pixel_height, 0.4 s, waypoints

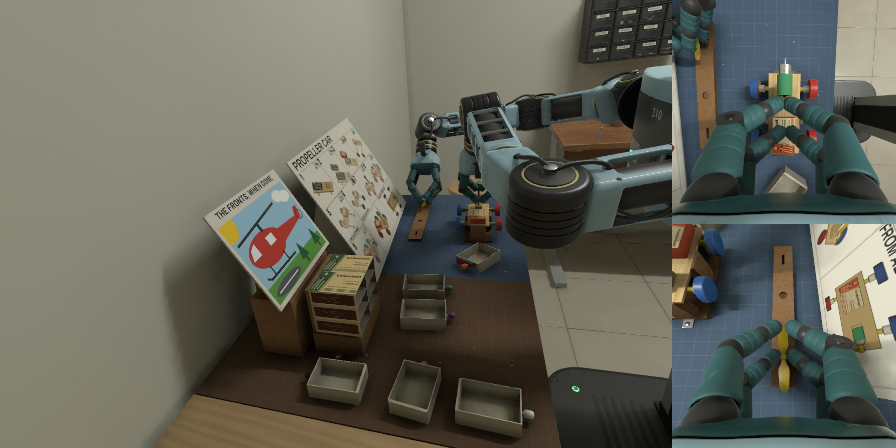R 187 409 1003, -23 71 -67, -95 0 32, 2, tips 19 -9 131, 19 9 131, -19 10 131, -19 -11 132. L 286 352 847, 13 91 40, 95 0 -32, 0, tips 18 6 130, 19 -7 130, -19 -4 131, -19 9 131. Base. Camera 450, -6 41 91, 99 14 0

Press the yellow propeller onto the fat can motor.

R422195043500501500501t500500500i500500500m500499500r500502499 L477192098t500499499i500504499m500503498r500497498 B500499500
